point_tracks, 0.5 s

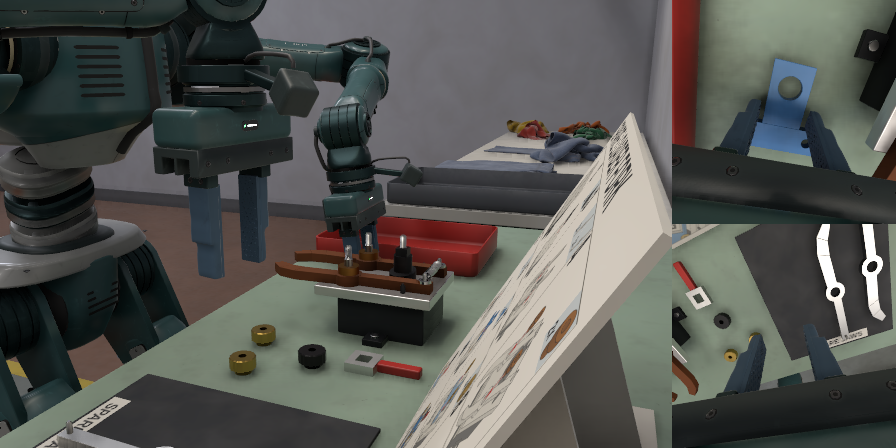R -85 25 501, 1 97 24, -54 20 -81, 41. L 43 69 877, 15 97 18, -41 22 -88, 48. Base. Camera 294, -2 -97 -24
0: (224.7, 105.7, 0.472)
1: (255.9, 244.7, 0.526)
2: (205.8, 262.8, 0.476)
10: (352.6, 189.2, 0.856)
11: (355.4, 277.8, 0.846)
12: (372.8, 264.1, 0.907)
base: (0.000, 0.000, 0.000)

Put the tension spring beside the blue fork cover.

0: (224.4, 105.6, 0.472)
1: (255.7, 244.6, 0.526)
2: (205.5, 262.7, 0.476)
10: (362.1, 116.2, 0.808)
11: (373.8, 208.4, 0.798)
12: (368.6, 200.5, 0.865)
